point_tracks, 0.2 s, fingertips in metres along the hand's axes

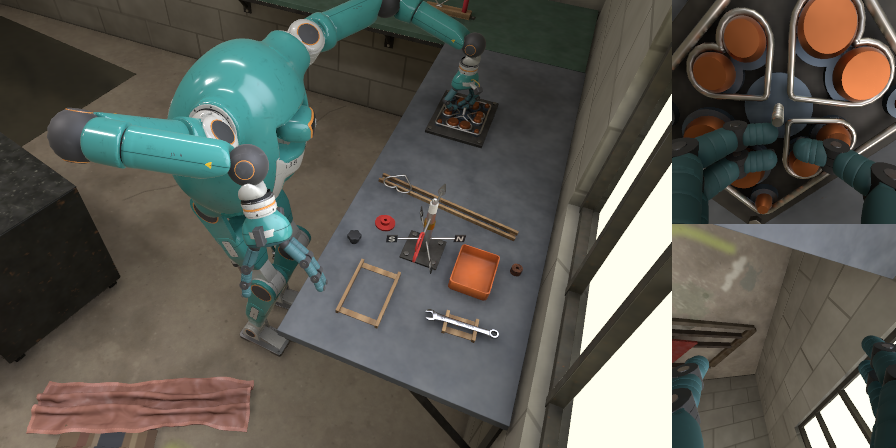R -99 114 962, 22 91 34, 96 -14 -24, 126, tips 0 -75 146, 12 74 147, -12 74 147. L 413 -388 1748, -2 66 75, -93 26 -25, 11, tips 0 16 129, 12 -13 131, -12 -13 131. Base. Camera 1075, 2 -66 -75
0: (264.4, 225.6, 0.921)
1: (245.5, 289.1, 0.979)
2: (319.2, 279.9, 0.945)
3 thumb: (0.000, -0.075, 0.146)
4 index: (0.012, 0.074, 0.147)
5 middle: (-0.012, 0.074, 0.147)
10: (464.9, 76.9, 1.657)
11: (453.4, 108.9, 1.744)
12: (461.5, 107.0, 1.752)
13 thumb: (0.000, 0.016, 0.129)
14 index: (0.012, -0.013, 0.131)
15 middle: (-0.012, -0.013, 0.131)
base: (0.000, 0.000, 0.000)

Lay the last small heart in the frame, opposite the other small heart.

10: (464.9, 76.7, 1.657)
11: (452.5, 108.8, 1.742)
12: (462.4, 106.5, 1.752)
13 thumb: (0.000, 0.020, 0.130)
14 index: (0.012, -0.016, 0.131)
15 middle: (-0.012, -0.016, 0.131)
